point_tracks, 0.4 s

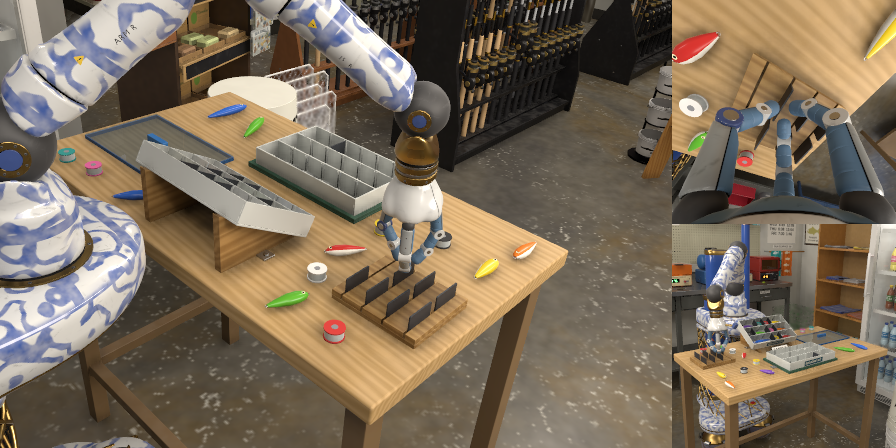R 110 51 1028, -1 81 59, 74 41 -54, 15, tips 0 -15 146, 13 8 147, -14 8 146. Base. Camera 647, 6 -84 -53
0: (412.7, 191.4, 0.957)
1: (397.2, 251.4, 1.037)
2: (415.3, 261.3, 1.018)
3: (0.000, -0.015, 0.146)
4: (0.013, 0.008, 0.147)
5: (-0.014, 0.008, 0.146)
base: (0.000, 0.000, 0.000)

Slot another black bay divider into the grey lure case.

0: (410.7, 202.4, 0.968)
1: (399.3, 262.8, 1.045)
2: (410.0, 268.7, 1.033)
3: (0.000, -0.007, 0.147)
4: (0.007, 0.003, 0.147)
5: (-0.008, 0.005, 0.146)
